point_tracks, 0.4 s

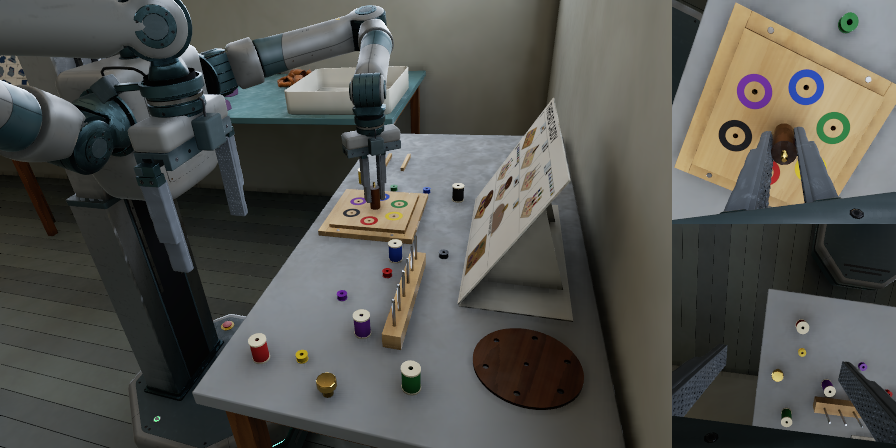R -165 11 621, 10 86 50, 33 -50 80, 128. L 95 -71 1152, 10 86 50, 96 -21 18, 24. Base. Camera 583, -10 -86 -50
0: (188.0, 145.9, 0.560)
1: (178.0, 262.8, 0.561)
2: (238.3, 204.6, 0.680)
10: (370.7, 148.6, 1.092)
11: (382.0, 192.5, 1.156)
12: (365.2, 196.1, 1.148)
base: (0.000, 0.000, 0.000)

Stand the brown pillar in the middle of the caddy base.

0: (188.3, 146.0, 0.560)
1: (178.3, 262.9, 0.561)
2: (238.6, 204.8, 0.680)
10: (370.9, 149.8, 1.093)
11: (384.5, 193.1, 1.158)
12: (363.0, 197.6, 1.148)
